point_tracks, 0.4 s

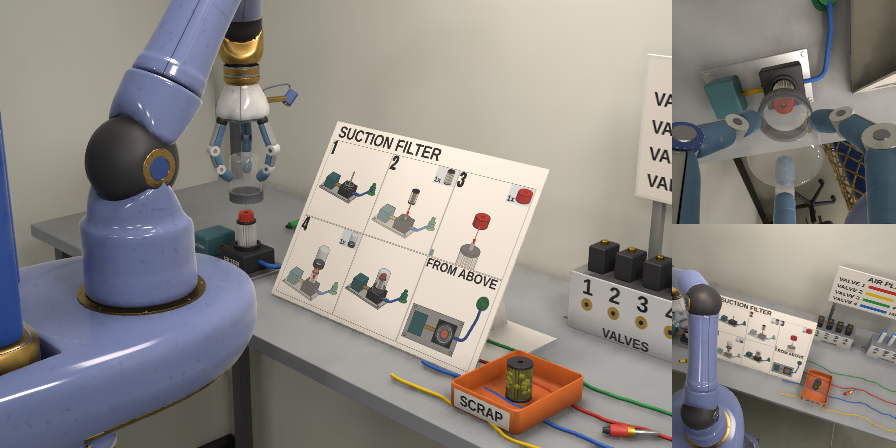R -153 -90 1707, 1 95 31, 1 31 -95, 46, tips 0 -30 146, 27 17 146, -26 16 146. Base. Camera 1448, -1 -95 -31
0: (241.5, 98.9, 1.670)
1: (245.5, 164.5, 1.738)
2: (242.7, 174.7, 1.675)
3: (0.000, -0.030, 0.146)
4: (0.027, 0.017, 0.146)
5: (-0.026, 0.016, 0.146)
base: (0.000, 0.000, 0.000)

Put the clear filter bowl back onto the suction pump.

0: (241.4, 126.2, 1.685)
1: (245.1, 191.3, 1.747)
2: (242.8, 199.9, 1.698)
3: (0.000, 0.000, 0.131)
4: (-0.010, -0.006, 0.122)
5: (0.010, -0.006, 0.121)
